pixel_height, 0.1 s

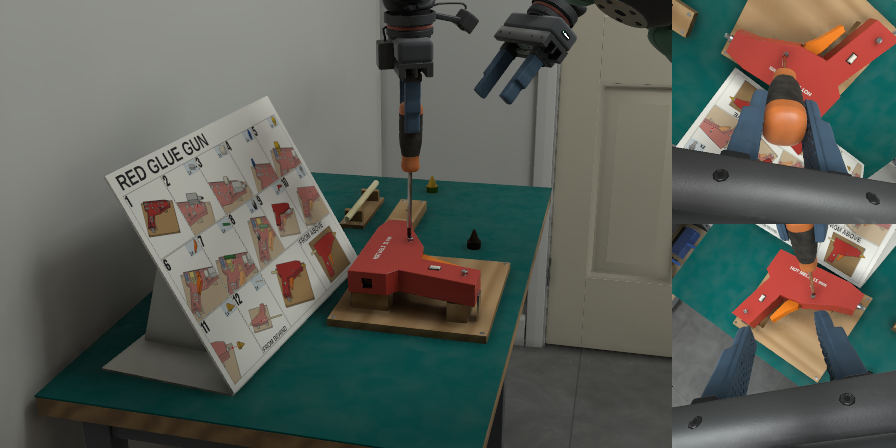R 219 305 1308, -61 71 -36, -46 5 88, 50. L 94 338 1281, 0 100 2, 8 2 -100, 28. Base. Camera 594, -1 36 93, 100 3 0

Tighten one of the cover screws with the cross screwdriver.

R496090289500500500500 L409122253500445500488 B500500500
